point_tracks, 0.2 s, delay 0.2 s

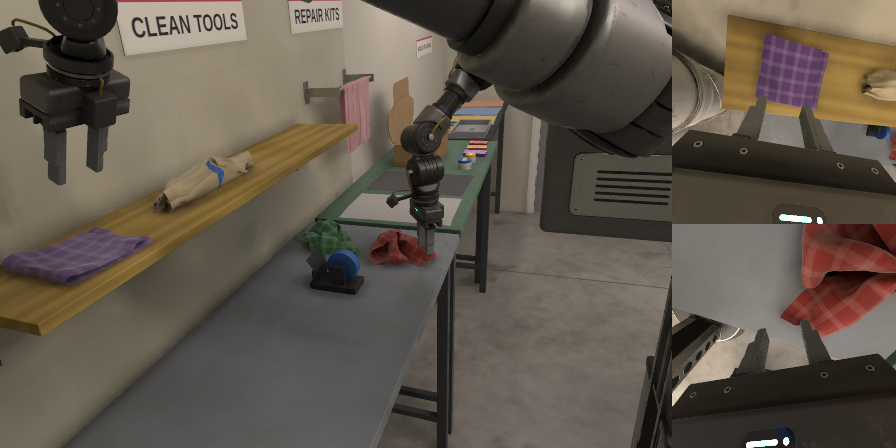R 236 57 1313, 8 92 39, -21 -36 91, 42. L -327 -72 629, -30 79 54, 45 -38 81, 44. Base. Camera 637, -8 -92 -38
0: (424.3, 202.2, 1.267)
1: (429.2, 249.7, 1.285)
2: (420.4, 240.1, 1.342)
10: (77.8, 75.7, 0.565)
11: (96.9, 158.9, 0.655)
12: (52.7, 173.3, 0.603)
base: (0.000, 0.000, 0.000)

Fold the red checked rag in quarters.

0: (424.2, 209.4, 1.278)
1: (428.7, 256.6, 1.293)
2: (420.7, 247.2, 1.350)
10: (77.6, 76.0, 0.565)
11: (96.6, 159.1, 0.655)
12: (52.4, 173.5, 0.604)
